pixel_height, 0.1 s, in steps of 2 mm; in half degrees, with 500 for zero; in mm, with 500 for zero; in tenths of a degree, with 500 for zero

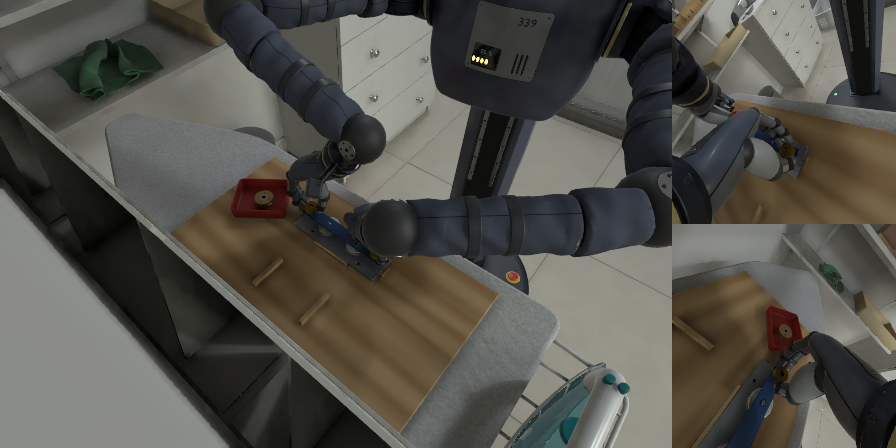R -79 602 534, -1 100 0, -83 0 56, 18, tips 14 30 124, 24 63 125, 6 64 125, -10 43 56, -22 42 51. L 44 602 425, 0 100 0, 16 0 -99, 18, tips 16 -30 124, 24 -62 125, 6 -63 125, -10 -43 56, -22 -42 51. Base. Camera 1536, -4 78 63, 100 5 0

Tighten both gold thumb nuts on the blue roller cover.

R310204467500503499486t502512497i499495499m500494498r500499500l500500500 L378249467500501499485t499487496i499506498m500507497r500500500l501500500
